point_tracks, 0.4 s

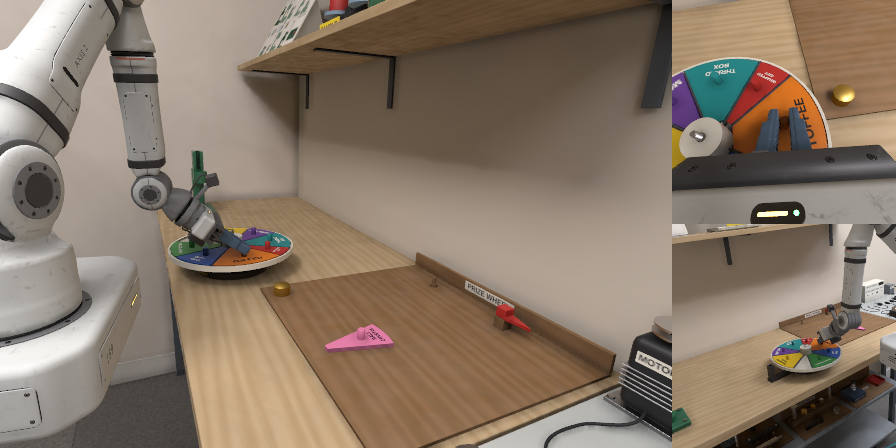R -209 53 904, 72 54 44, 35 26 -90, 12. Camera 374, 3 -97 -26
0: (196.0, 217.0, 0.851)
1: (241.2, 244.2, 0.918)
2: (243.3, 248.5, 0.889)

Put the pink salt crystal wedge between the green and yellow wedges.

0: (196.1, 217.1, 0.851)
1: (240.9, 243.3, 0.924)
2: (243.8, 249.6, 0.883)
